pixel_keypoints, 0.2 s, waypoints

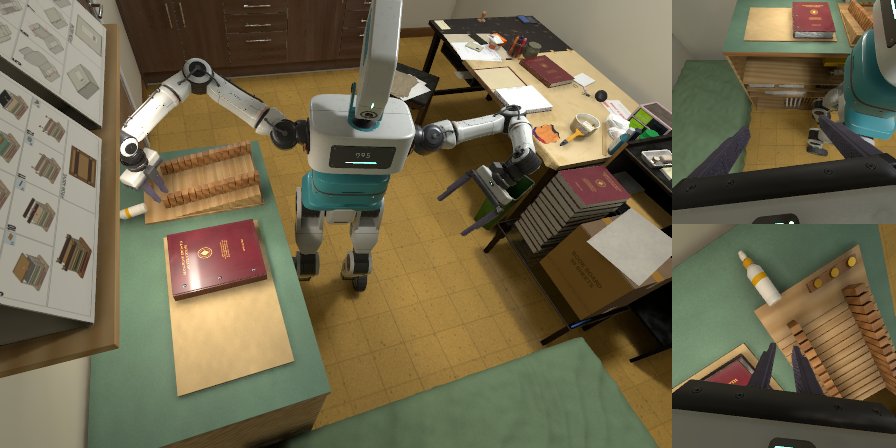R -597 -101 1259, -1 48 88, 37 -81 45, 30. L 376 -30 1187, -66 58 48, -41 -81 41, 128. Base. Camera 1151, 12 -58 -80

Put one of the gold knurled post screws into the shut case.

R304413530313454524323439526 L647450500603458500628513500 B500500500
